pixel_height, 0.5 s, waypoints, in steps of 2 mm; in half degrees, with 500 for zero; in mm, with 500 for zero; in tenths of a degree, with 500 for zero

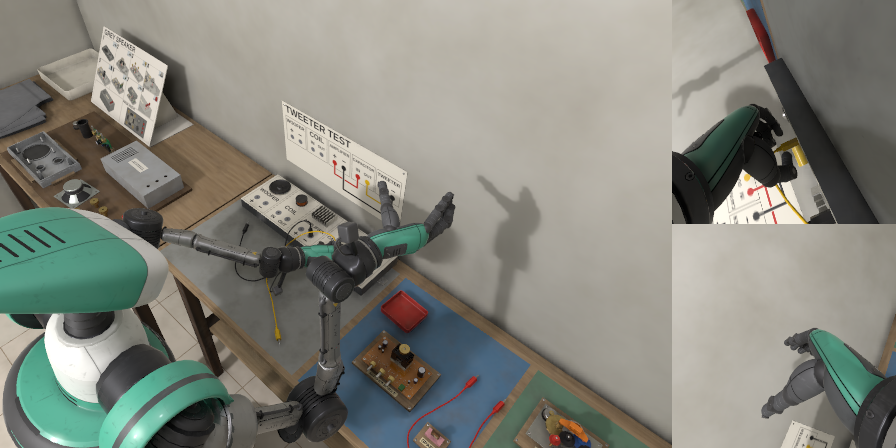R 142 603 638, 24 -12 96, 97 5 -23, 96, tips 15 -12 123, 21 106 124, 4 106 125, -13 107 122, -28 104 102. L 9 1082 918, 42 32 85, -90 -2 44, 15, tips 17 -26 106, 17 -69 108, 7 -43 74, -10 -40 65, -22 -40 59. Base. Camera 1940, 0 73 68, 100 -1 0

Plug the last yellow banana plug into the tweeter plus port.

R414193668 L327244464482495498501t500501501i500500500m500500500r500500500l500500499 B500500500
